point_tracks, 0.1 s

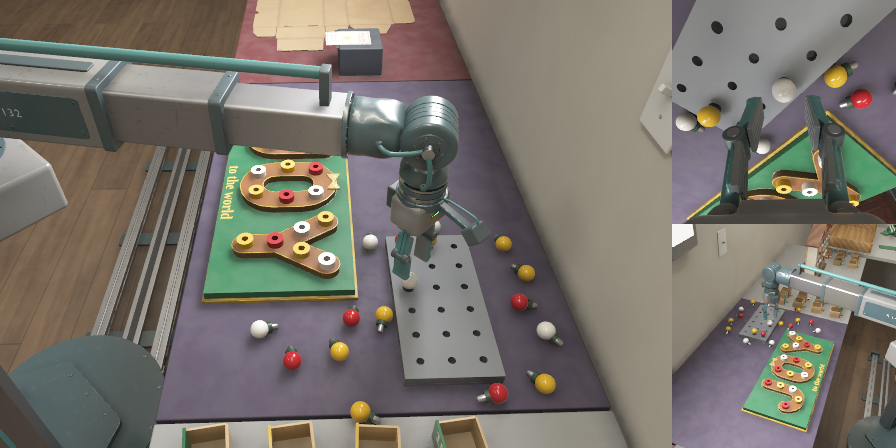R 116 54 834, 0 73 69, -69 50 -53, 39. Base. Camera 1457, 0 -73 -69
0: (419.7, 198.6, 0.751)
1: (423.3, 248.5, 0.849)
2: (399.1, 269.3, 0.818)
base: (0.000, 0.000, 0.000)

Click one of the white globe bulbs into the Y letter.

0: (418.3, 202.5, 0.756)
1: (422.1, 251.6, 0.854)
2: (398.1, 272.5, 0.823)
